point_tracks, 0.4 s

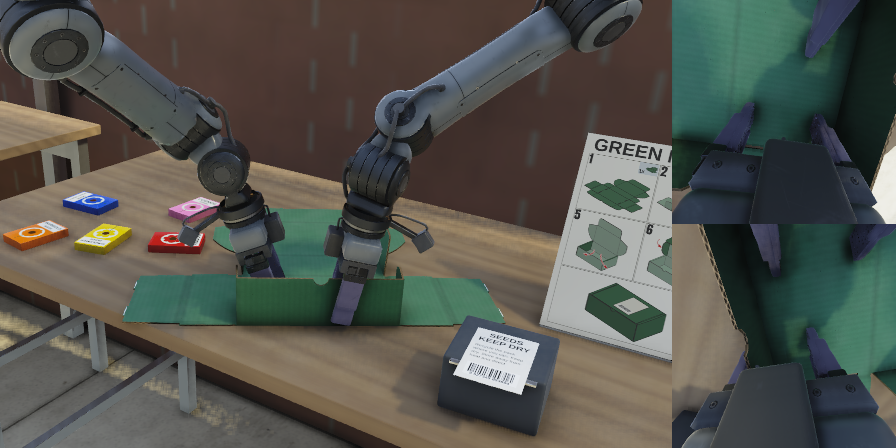R 7 116 1015, -25 89 39, -7 -42 91, 61. L -95 99 1057, 30 87 39, 6 39 -92, 80. Base. Camera 525, 5 -92 -39
0: (361.1, 230.1, 0.968)
1: (341.7, 316.6, 0.978)
2: (337.7, 288.0, 1.052)
10: (245.5, 219.3, 1.010)
11: (272.4, 303.5, 1.011)
12: (273.6, 272.4, 1.103)
base: (0.000, 0.000, 0.000)

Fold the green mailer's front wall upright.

0: (362.5, 237.7, 0.977)
1: (342.5, 323.4, 0.985)
2: (338.3, 295.4, 1.058)
10: (244.8, 229.0, 1.009)
11: (271.3, 313.5, 1.010)
12: (272.6, 281.4, 1.102)
